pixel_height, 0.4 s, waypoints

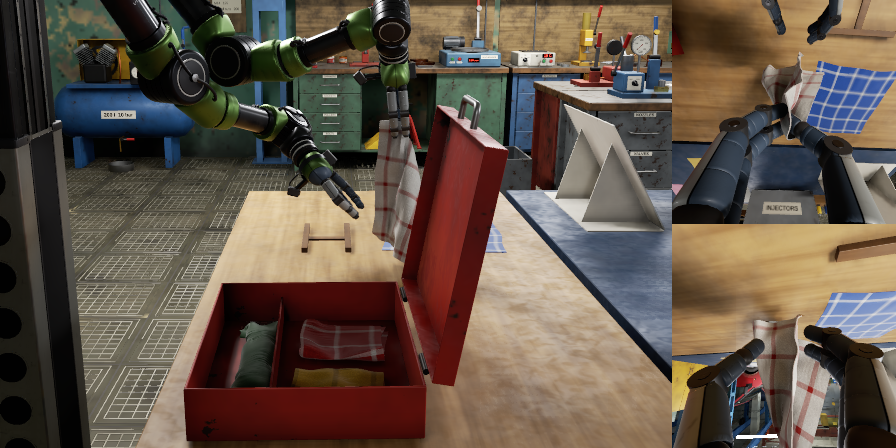R 36 425 1650, 67 74 -8, 7 4 100, 43, tips 0 -31 145, 12 30 146, -12 30 147. L 131 249 1629, 10 99 0, 4 0 100, 0, tips 0 6 145, 12 -4 147, -12 -2 147. Base. Camera 545, 0 27 96, 100 0 0

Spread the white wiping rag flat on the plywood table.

R355208118502504497501t500500500i500500500m500500500 L399128296t500483492i500513493m500514493 B500500500
